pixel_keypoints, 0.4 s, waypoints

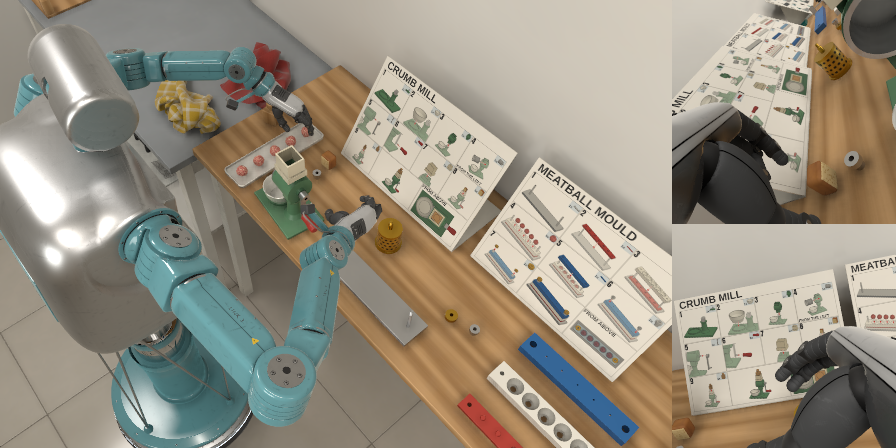R 25 -34 1311, -25 -28 93, 95 -28 17, 63, tips 15 8 124, 24 86 125, 7 86 125. L -97 -245 1582, 25 55 80, -89 -20 41, 36, tips 15 -11 125, 15 -82 125, 6 -44 74. Base. Camera 2150, 1 -56 -83

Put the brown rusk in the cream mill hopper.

R527498500491484500529466500t500500500i500500500m500500500 L476349500483374507494389509t500500500i500500500m500500500 B500500500
